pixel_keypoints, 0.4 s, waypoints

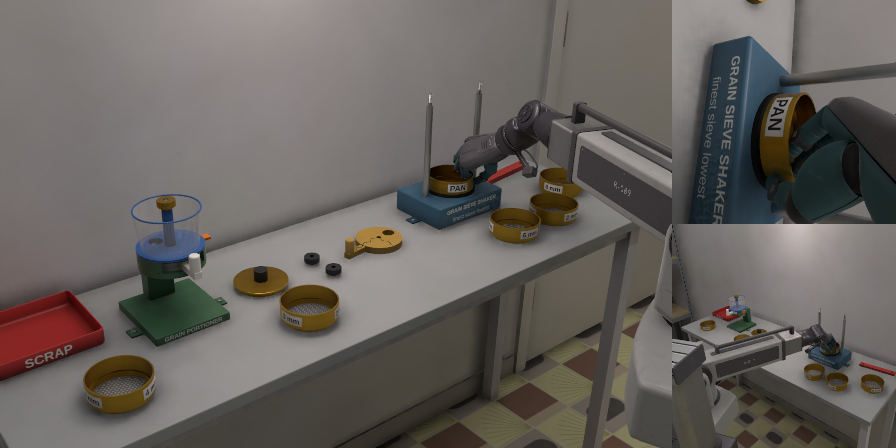R 302 -97 1777, 7 47 88, -100 -2 9, 3, tips 17 43 120, 22 61 122, 4 59 122, -12 70 120, -27 78 107. Camera 765, 0 -90 -44

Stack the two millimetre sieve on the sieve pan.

R641387500644432500628432500t499491501i500504500m500504500r500500500l500501500
